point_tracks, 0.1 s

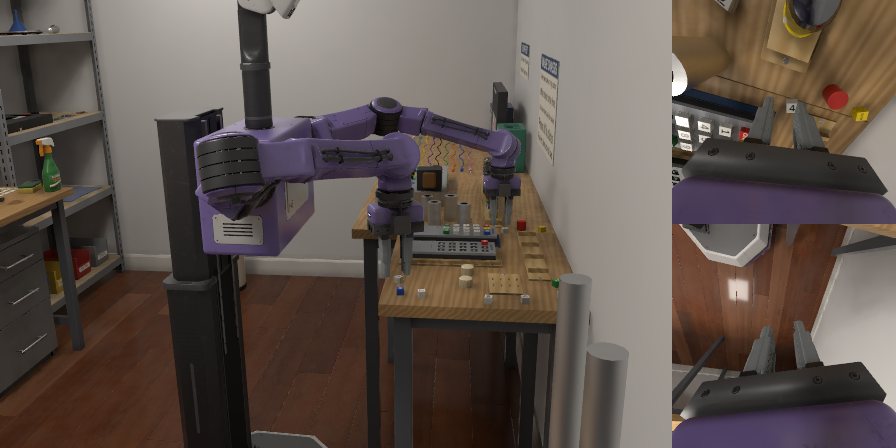R 112 82 1277, 3 96 29, 98 -8 17, 28. L 462 -12 1915, 3 96 28, 100 -2 -4, 28. Base. Camera 589, -3 -96 -29
0: (394.1, 204.9, 1.243)
1: (382.2, 267.9, 1.273)
2: (406.9, 265.5, 1.281)
10: (501.0, 176.8, 1.881)
11: (508.1, 218.4, 1.914)
12: (490.7, 218.7, 1.916)
base: (0.000, 0.000, 0.000)

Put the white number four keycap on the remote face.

0: (394.2, 205.0, 1.243)
1: (382.3, 268.0, 1.273)
2: (407.0, 265.6, 1.281)
10: (502.2, 177.2, 1.881)
11: (509.2, 218.7, 1.915)
12: (491.9, 219.3, 1.915)
